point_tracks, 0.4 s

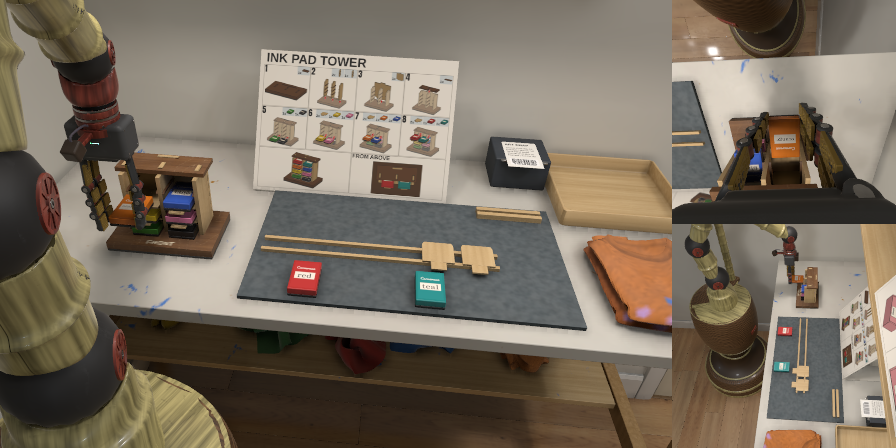R -364 -14 954, -2 81 58, -99 -8 7, 48. Base. Camera 662, 3 -81 -58
0: (105.7, 151.8, 0.884)
1: (140.2, 216.2, 0.951)
2: (101.2, 213.0, 0.956)
base: (0.000, 0.000, 0.000)

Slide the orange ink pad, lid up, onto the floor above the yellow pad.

0: (108.9, 149.7, 0.892)
1: (140.2, 213.5, 0.959)
2: (106.9, 210.8, 0.963)
